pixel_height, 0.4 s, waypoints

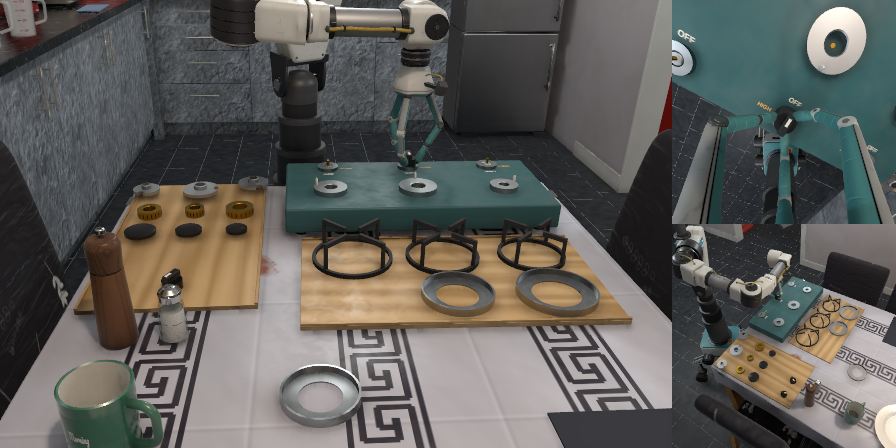R 161 468 1292, -1 100 0, -100 -1 -8, 26, tips 0 -17 198, 17 12 198, -17 11 198. Base. Camera 549, 0 44 90, 100 -1 0

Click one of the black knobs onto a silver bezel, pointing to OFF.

R408157081500500499500t500499500i501500500m499500500 B500500500
